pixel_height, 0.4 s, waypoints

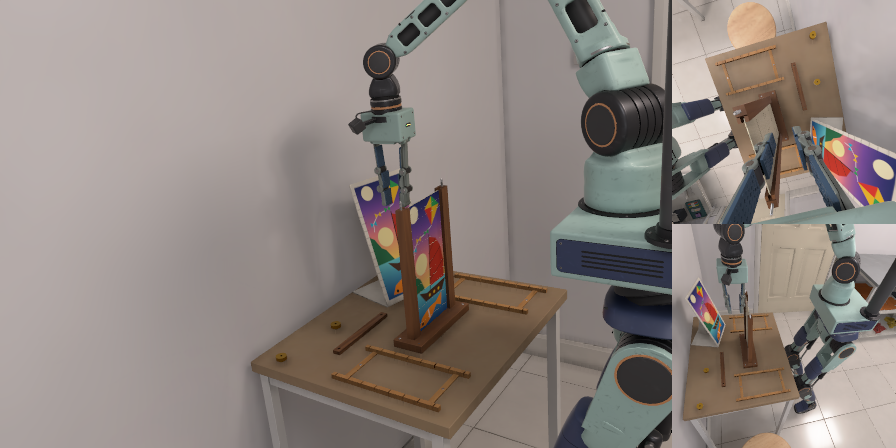R 79 387 1298, 1 100 0, -79 1 61, 32. Base. Camera 703, -4 32 95, 99 12 0

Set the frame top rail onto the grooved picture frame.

R370261173500499501500
